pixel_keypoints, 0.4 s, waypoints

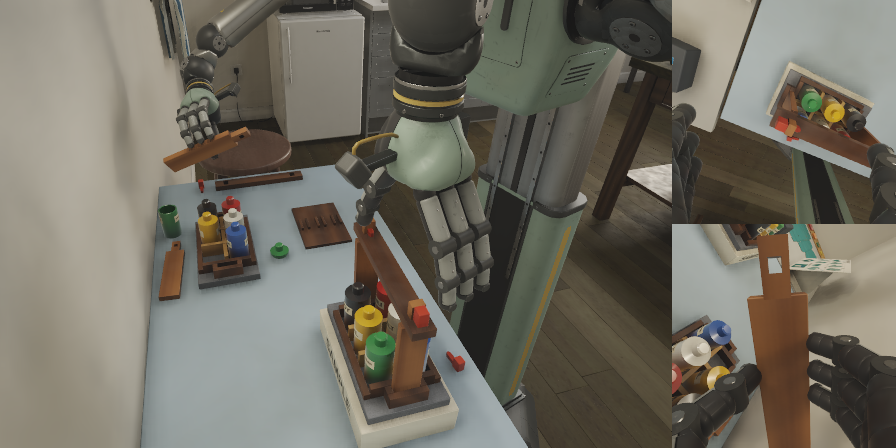R -267 -165 962, 24 81 -53, -30 -45 -84, 34, tips 0 -27 144, 23 26 146, 0 25 146, -23 25 146. L 77 22 481, 0 83 56, -58 -46 67, 126, tips 0 76 145, 23 -74 147, 0 -74 147, -23 -74 147. Base. Camera 657, 0 -82 -57

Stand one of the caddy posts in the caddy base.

R370341557382391532365381556t500522492i500487497m500487497r500487497 L585370500 B500500500
